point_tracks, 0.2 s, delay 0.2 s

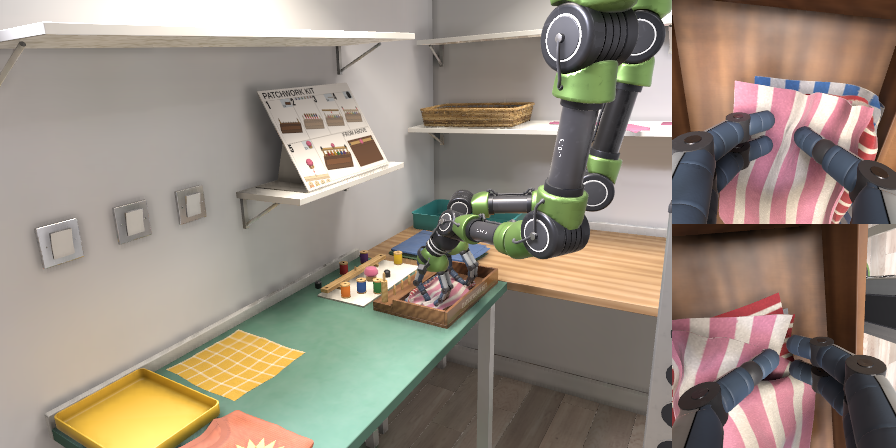R 390 170 1624, 33 94 6, 69 -20 -70, 6, tips 0 -13 146, 12 11 146, -12 11 146. L 274 211 1523, 6 96 27, -80 -12 59, 16, tips 0 17 144, 12 -16 146, -12 -16 146. Base. Camera 670, -6 -96 -28
0: (451.5, 241.9, 1.617)
1: (460.5, 279.8, 1.633)
2: (468.1, 278.7, 1.615)
3: (0.000, -0.013, 0.146)
4: (0.012, 0.011, 0.146)
5: (-0.012, 0.011, 0.146)
10: (431.4, 257.5, 1.490)
11: (426.2, 296.2, 1.533)
12: (437.7, 298.8, 1.512)
13: (0.000, 0.017, 0.144)
14: (0.012, -0.016, 0.146)
15: (-0.012, -0.016, 0.146)
base: (0.000, 0.000, 0.000)

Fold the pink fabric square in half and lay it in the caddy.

0: (454.6, 241.4, 1.625)
1: (463.3, 279.2, 1.642)
2: (471.7, 277.9, 1.622)
3: (0.000, -0.016, 0.147)
4: (0.012, 0.011, 0.147)
5: (-0.012, 0.011, 0.147)
10: (431.3, 257.5, 1.491)
11: (425.9, 296.3, 1.534)
12: (438.0, 298.9, 1.512)
13: (0.000, 0.018, 0.145)
14: (0.012, -0.017, 0.146)
15: (-0.012, -0.017, 0.146)
